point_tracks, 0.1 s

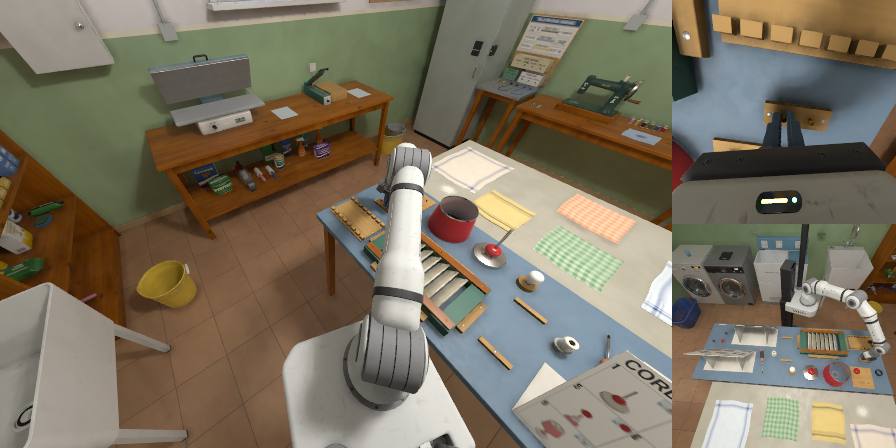R 246 -94 1074, 0 66 75, -75 -50 44, 8. Base. Camera 772, 0 -66 -75
0: (390.9, 183.5, 0.983)
1: (388.8, 204.7, 1.068)
2: (383.8, 202.0, 1.080)
base: (0.000, 0.000, 0.000)

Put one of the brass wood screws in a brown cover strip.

0: (391.3, 181.7, 0.976)
1: (388.4, 202.8, 1.062)
2: (384.8, 200.9, 1.071)
